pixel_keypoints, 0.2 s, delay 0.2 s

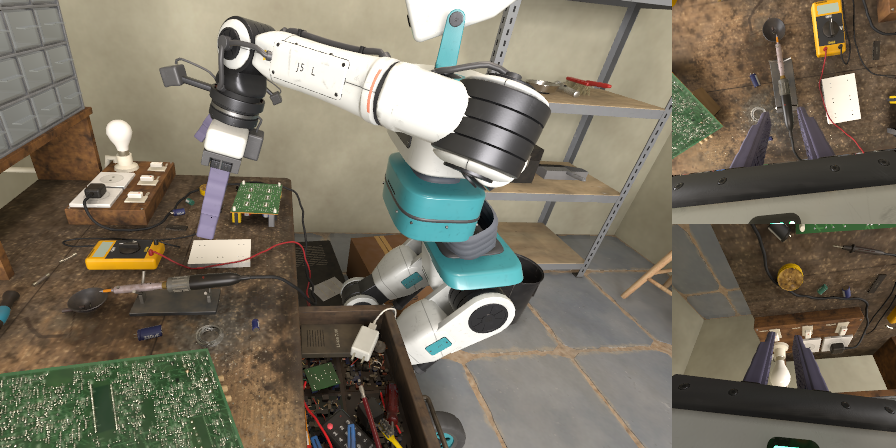R -337 -229 968, -67 66 35, -10 39 -91, 28. L -196 -5 584, -35 82 46, -13 -52 84, 42. Base. Camera 486, 9 -85 -51

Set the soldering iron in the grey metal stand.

R401320511387379519372377523 L390388500 B500500500
